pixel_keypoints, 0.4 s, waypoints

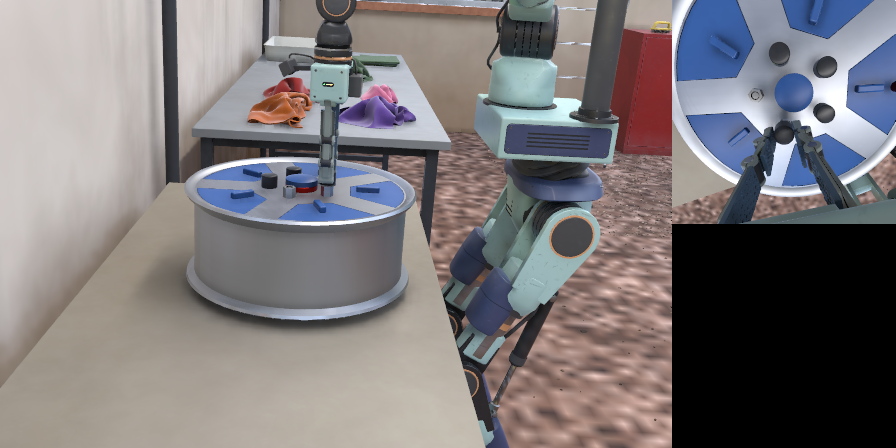R -14 -98 1308, -5 94 33, 12 -32 94, 28. Base. Camera 567, 5 -94 -33

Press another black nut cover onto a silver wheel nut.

R494317501490420511492416491 B500500500
